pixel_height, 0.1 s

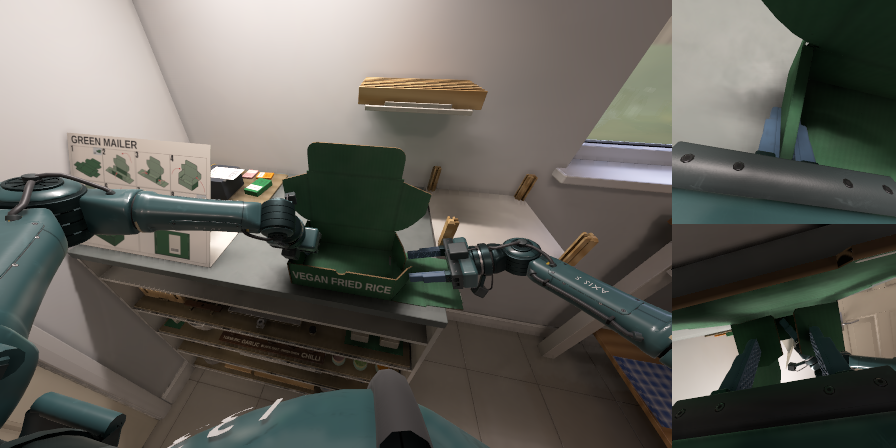R 184 421 355, -92 34 17, -18 -1 -98, 60. L -85 439 424, 10 87 48, 98 0 -20, 9. Base. Head 12 40. Camera 461, 0 64 77, 100 0 0

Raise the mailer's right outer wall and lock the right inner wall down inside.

R399263038500500500500 L303250016502500500497 B500500500
